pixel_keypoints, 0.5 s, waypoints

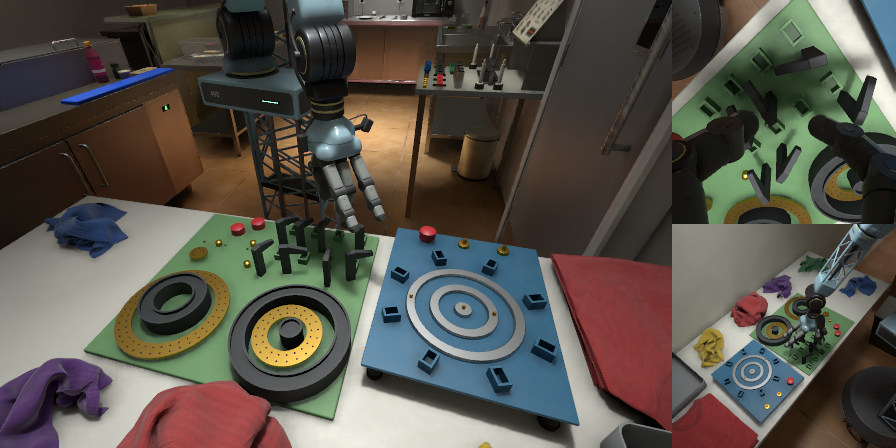R -6 -56 700, 4 81 58, 52 48 -70, 42, tips 0 -34 176, 30 122 159, 0 32 178, -30 122 159. Camera 533, -3 -80 -60

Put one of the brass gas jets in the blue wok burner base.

R396391540405456534412475542t500500499i500503497m500500500r500503497
